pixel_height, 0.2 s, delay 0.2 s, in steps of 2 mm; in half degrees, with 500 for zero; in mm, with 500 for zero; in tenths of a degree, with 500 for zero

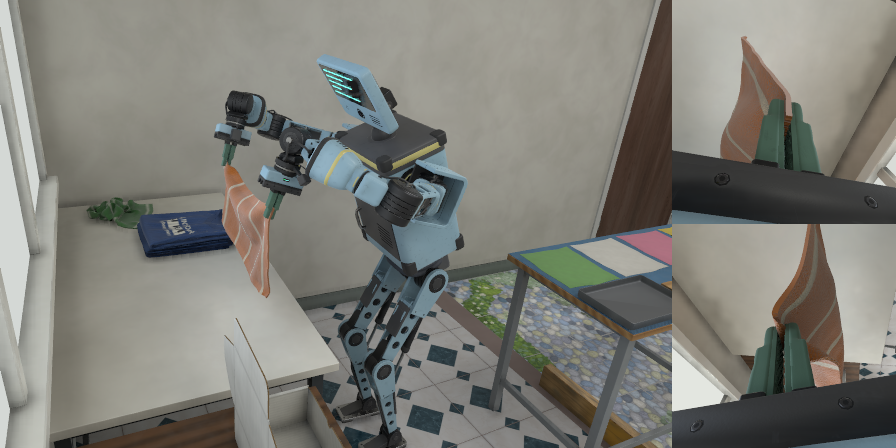R -335 565 1730, -18 90 -39, 88 32 35, 4. L -146 570 1333, -31 94 -15, -85 -35 -40, 3. Base. Camera 1769, 2 40 91, 100 -6 0

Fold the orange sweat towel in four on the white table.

R231168590500502495496 L277220588502500496497 B500500500
